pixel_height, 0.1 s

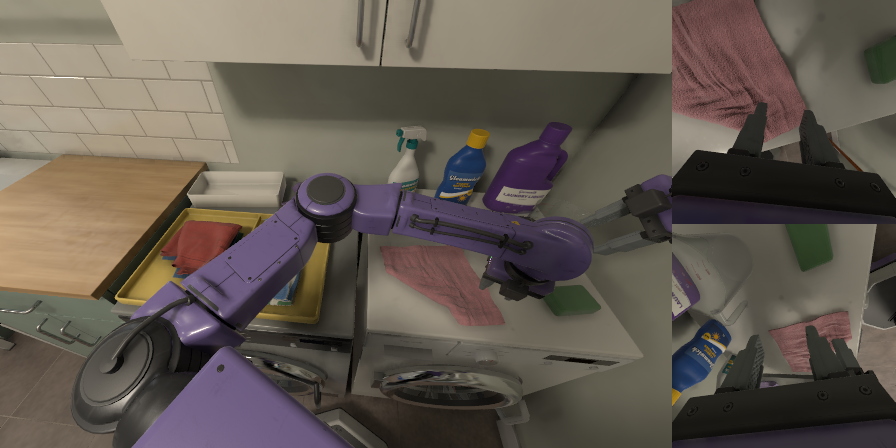R 506 349 307, -18 95 27, -17 24 -96, 51. L 350 474 264, 18 96 23, 86 -4 -51, 40. Base. Head 32 46. Camera 573, 0 72 69, 100 0 0

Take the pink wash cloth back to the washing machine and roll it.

R595236219497503498500 L493281112494478503500
